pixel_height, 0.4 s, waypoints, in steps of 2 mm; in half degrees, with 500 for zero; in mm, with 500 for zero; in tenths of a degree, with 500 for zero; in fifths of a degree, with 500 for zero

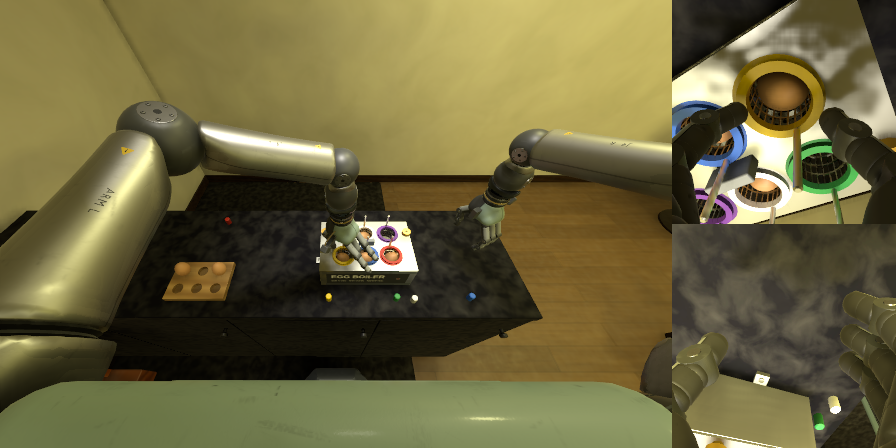R 427 583 425, 1 100 0, 42 -1 -91, 77, tips 0 -49 145, 23 46 147, 0 46 147, -23 47 146. L 19 590 364, 4 100 -3, -83 4 56, 49, tips 0 34 144, 23 -102 130, 0 -33 146, -23 -101 131. Base. Head 0 52. Camera 1612, 0 79 62, 100 0 0

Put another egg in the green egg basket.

R468231515500500500501t500499500i500500500m500501500r500500500 L295249513499501500503t500502500i500499500m500498500r500498498 B500500500 E500500
